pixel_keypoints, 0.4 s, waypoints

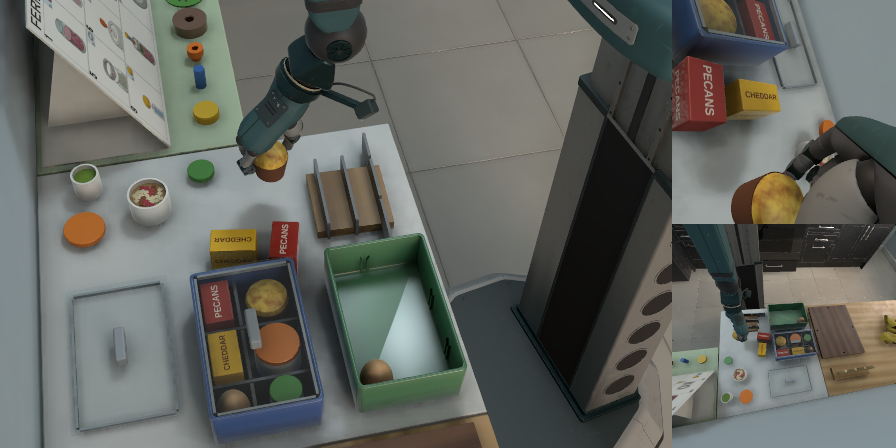R -93 -95 1328, -4 32 95, -82 53 -21, 30, tips 15 16 124, 16 78 125, 6 43 67. Camera 1076, 0 -62 -78

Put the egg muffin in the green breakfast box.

R472368461477411464458434464t500504500i500496500m500500500
